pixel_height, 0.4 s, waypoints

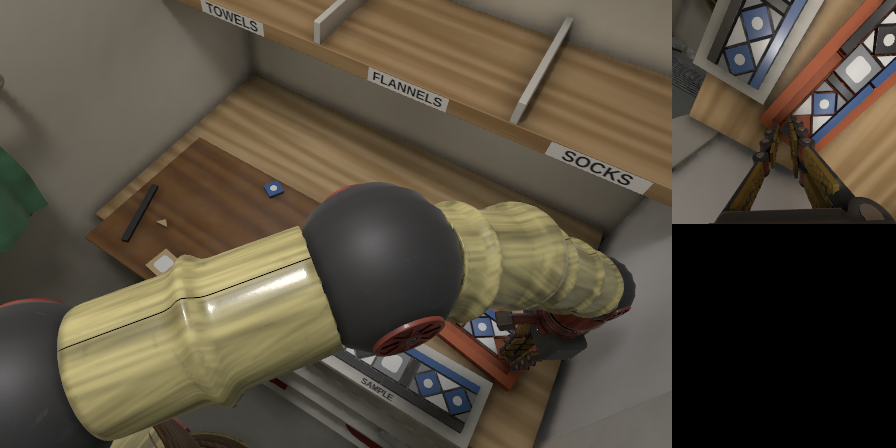R 347 791 259, 0 100 0, -5 0 100, 15. Base. Camera 845, 3 83 56, 100 -3 0

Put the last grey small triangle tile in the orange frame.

R514357046500500500497
